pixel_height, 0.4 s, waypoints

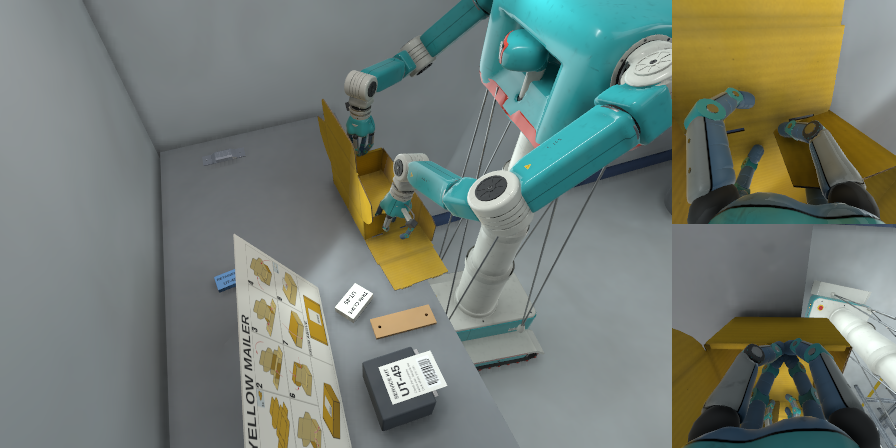R 28 790 983, -2 100 -3, 91 1 -42, 0, tips 0 -6 124, 7 0 123, 0 6 124, -7 0 124. L 92 869 739, -25 97 -7, -45 -18 -88, 31, tips 0 1 120, 48 0 120, 0 -44 121, -13 0 125. Base. Camera 891, -4 75 66, 100 6 0

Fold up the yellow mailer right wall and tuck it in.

R359153086501500499500t500533470i458500453m500458452r543500451 L386232006499499502485t500491494i499500503m500498502r517500492 B500500500
